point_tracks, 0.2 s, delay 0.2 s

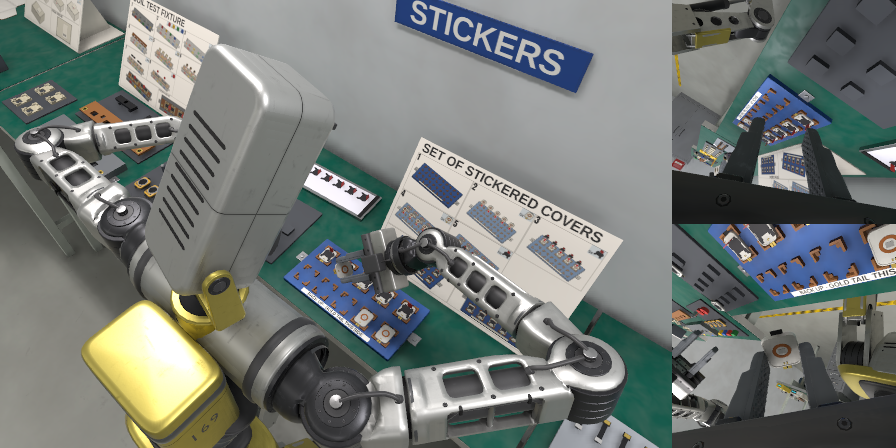R 19 89 921, -73 23 64, 24 97 -8, 29. L -180 -35 1032, 50 81 30, 38 -52 77, 36. Base. Camera 899, 0 -65 -76
0: (394.3, 257.2, 0.844)
1: (341.8, 256.3, 0.923)
2: (347.7, 280.6, 0.919)
10: (222.0, 160.4, 0.996)
11: (259.5, 200.9, 1.053)
12: (246.5, 213.3, 1.010)
base: (0.000, 0.000, 0.000)

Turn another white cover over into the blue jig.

0: (385.3, 253.4, 0.857)
1: (339.8, 265.9, 0.942)
2: (349.8, 287.2, 0.933)
10: (212.8, 159.0, 1.008)
11: (242.6, 198.6, 1.087)
12: (235.3, 211.2, 1.041)
